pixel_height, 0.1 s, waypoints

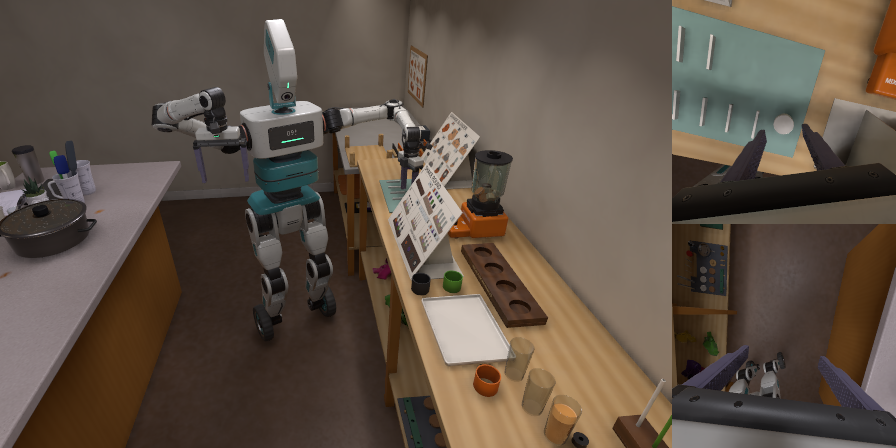R -378 571 1264, 0 100 0, -100 0 -6, 128. L 308 841 1691, 0 100 0, 43 0 -90, 66. Base. Camera 932, -1 51 86, 100 2 0

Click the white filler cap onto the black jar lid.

R225177361500500499500 L407198044500500501500 B499500500
